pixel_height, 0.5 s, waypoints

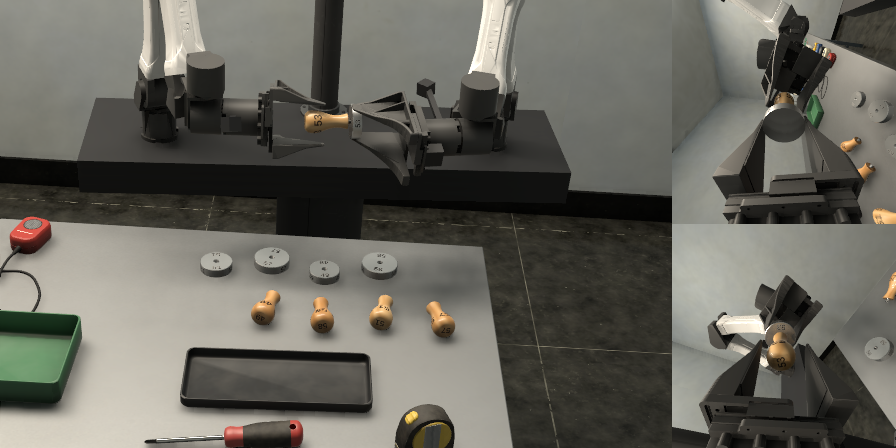R 14 791 1503, 100 0 2, 1 95 -33, 58. L 77 790 1516, -99 0 -17, -3 98 21, 52. Camera 1035, 3 54 84, 100 -5 0

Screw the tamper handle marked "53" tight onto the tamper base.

R316123245496500500500 L358119248501500501495
